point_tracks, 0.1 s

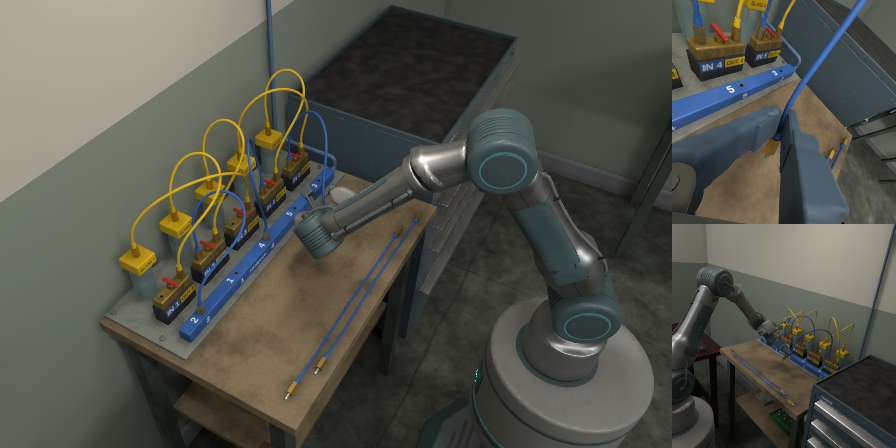R -22 -32 1367, 4 -21 98, 98 -19 -8, 6. Base. Camera 1051, 3 -71 -70
0: (322.3, 219.6, 1.250)
1: (320.2, 210.3, 1.368)
2: (331.2, 208.2, 1.366)
base: (0.000, 0.000, 0.000)

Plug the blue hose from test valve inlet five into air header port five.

0: (318.1, 224.8, 1.270)
1: (309.4, 201.5, 1.375)
2: (317.8, 199.8, 1.376)
